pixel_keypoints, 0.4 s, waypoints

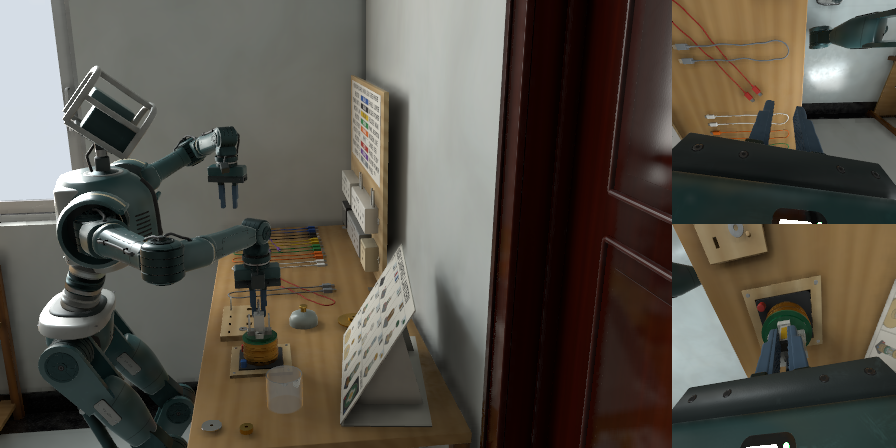R -192 218 1659, 1 96 28, 99 -5 15, 11. L -330 -61 2056, 1 96 29, -99 -3 14, 27. Base. Camera 805, -1 -96 -29

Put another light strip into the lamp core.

R421561500413629499432628501 B500500500
